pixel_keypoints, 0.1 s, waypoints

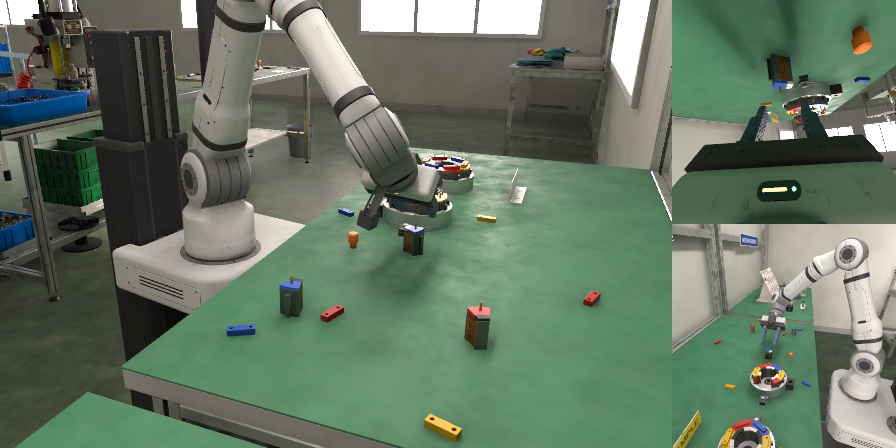R 134 -30 954, 35 36 86, -86 -23 45, 48. Base. Camera 389, 1 -94 -35

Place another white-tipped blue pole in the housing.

R565405514597480502561466504 B501500500
